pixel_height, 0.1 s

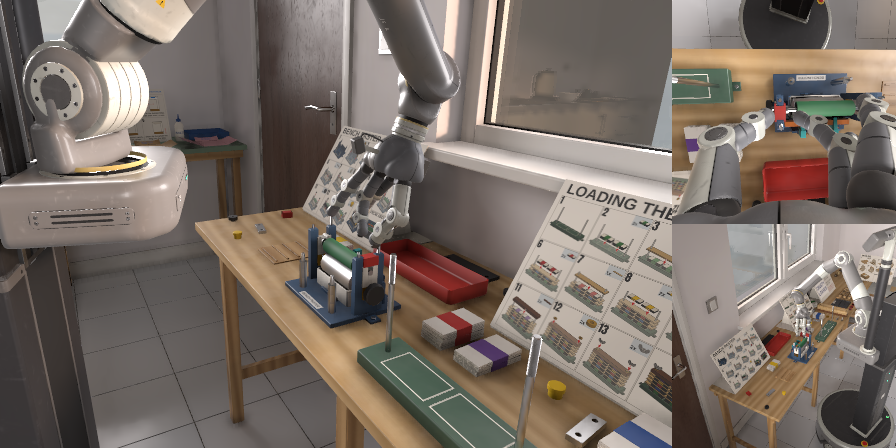R 67 290 823, -33 94 -10, -43 -6 90, 25, tips 0 -25 175, 30 101 174, 0 23 178, -30 101 174. Base. Camera 463, 0 32 95, 100 -2 0

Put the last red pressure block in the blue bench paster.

R360213193502501495507t500496500i500516489m500503500r500518488 B500500500
